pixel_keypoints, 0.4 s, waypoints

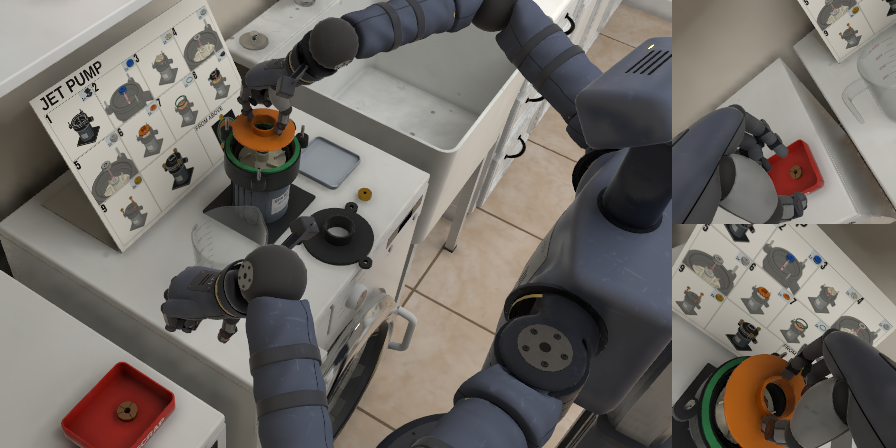R -122 -172 1266, -11 66 75, -87 -43 25, 25, tips 15 19 124, 15 72 125, 6 45 63, -10 42 56, -22 42 51. L -171 130 987, -11 65 75, 86 43 -25, 25, tips 14 -19 125, 15 -74 125, 7 -43 74, -10 -40 66, -22 -39 60. Base. Camera 1059, 11 -65 -75

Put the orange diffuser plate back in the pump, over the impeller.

R429264503434355505419345502t501522495i503478494m500500500r500500500l501499501 L366567498383659500357638499t500501500m500500500r500500500l500500500 B500500500
